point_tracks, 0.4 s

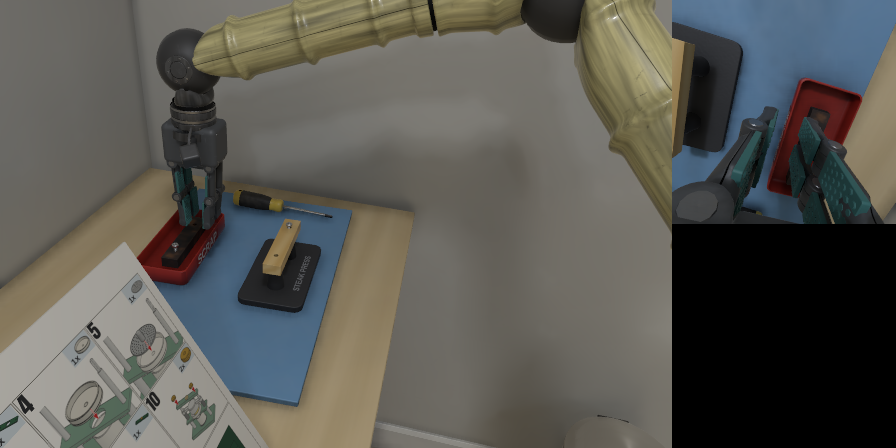R -214 -22 842, -7 85 51, -98 -15 11, 24. Base. Camera 1360, 7 -85 -53
0: (194.4, 137.8, 0.780)
1: (212.8, 211.0, 0.840)
2: (185.9, 207.0, 0.845)
base: (0.000, 0.000, 0.000)

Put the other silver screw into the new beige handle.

0: (159.8, 153.1, 0.788)
1: (180.0, 224.5, 0.848)
2: (153.5, 220.2, 0.853)
